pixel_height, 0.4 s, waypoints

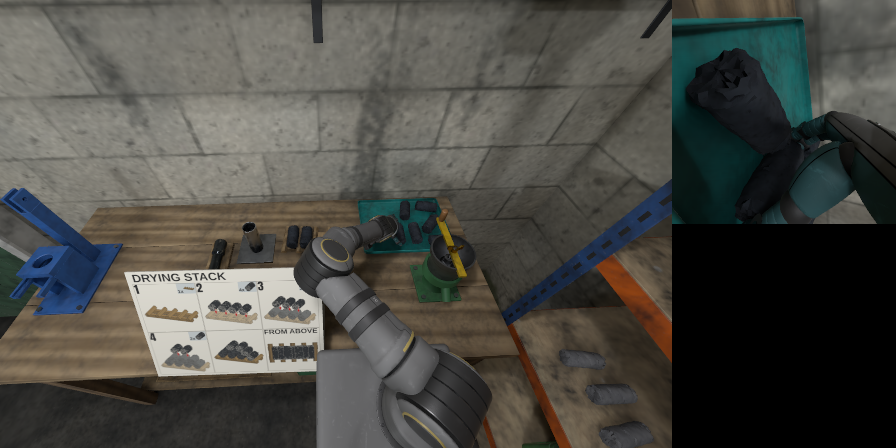R 218 735 577, 58 81 3, -5 0 100, 81, tips 12 -8 102, 18 91 104, 3 83 105. Base. Head -3 50. Camera 761, 0 77 64, 100 0 0

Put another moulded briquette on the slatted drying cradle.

R396227055500500507486t500516501i501497501m500485500 B500500500 E500500
